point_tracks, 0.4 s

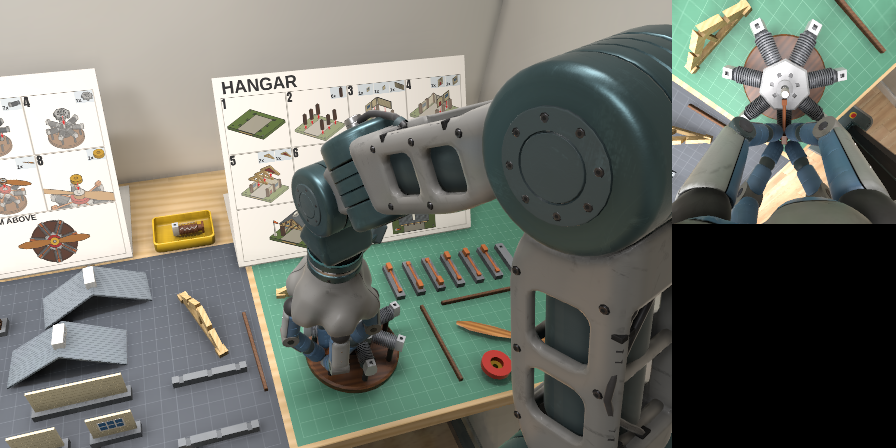R -9 159 714, -4 73 68, 21 68 -71, 11, tips 0 -15 157, 16 0 157, 0 15 157, -14 0 158. Base. Camera 688, 5 -73 -68
0: (331.8, 286.5, 0.632)
1: (325.7, 337.3, 0.725)
2: (330.5, 357.9, 0.703)
3: (0.000, -0.015, 0.157)
4: (0.016, 0.000, 0.157)
5: (0.000, 0.015, 0.157)
6: (-0.014, 0.000, 0.158)
base: (0.000, 0.000, 0.000)

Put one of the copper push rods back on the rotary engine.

0: (331.9, 285.1, 0.631)
1: (325.2, 333.9, 0.727)
2: (331.2, 359.3, 0.699)
3: (0.000, -0.020, 0.157)
4: (0.020, 0.000, 0.157)
5: (0.000, 0.020, 0.158)
6: (-0.019, 0.000, 0.158)
